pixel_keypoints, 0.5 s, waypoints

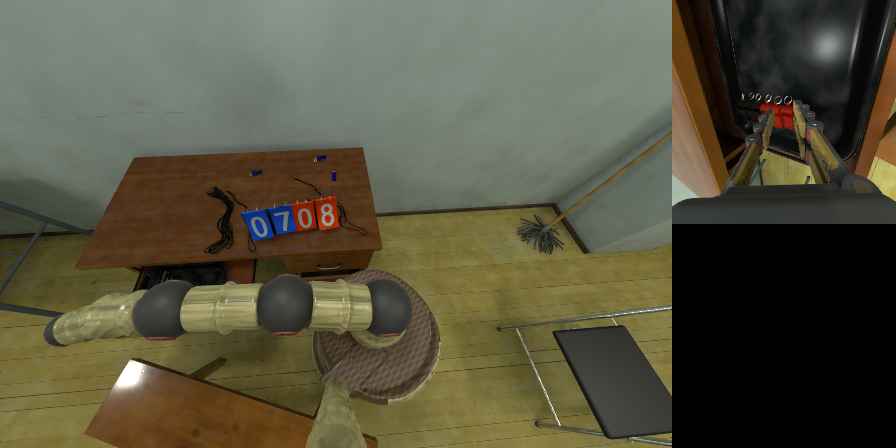R -710 290 863, -4 6 100, 8 100 -6, 31. Base. Camera 937, 1 -51 -86

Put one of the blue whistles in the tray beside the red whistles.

R280626450310598458310624456 B500500500
